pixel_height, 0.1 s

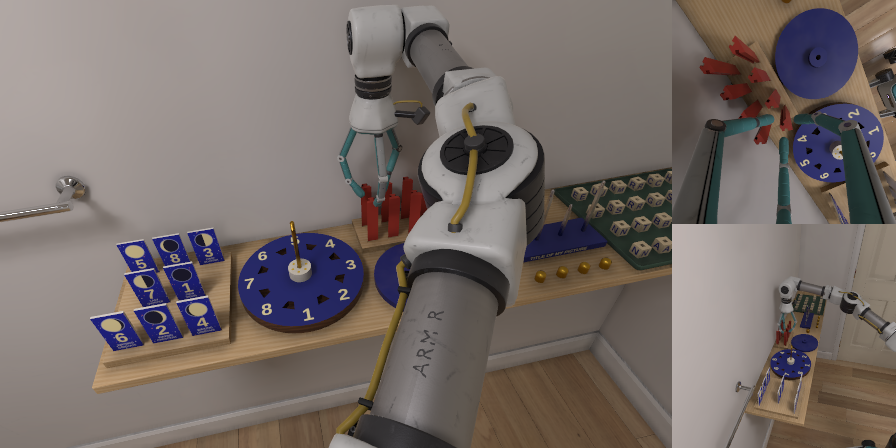R 44 460 644, 0 100 0, -75 0 -66, 35, tips 0 -24 200, 21 12 199, -21 12 199. Base. Camera 592, -4 64 77, 100 7 0

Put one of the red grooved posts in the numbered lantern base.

R371195129500500500501t500501500i500500500m500500500 B500500500
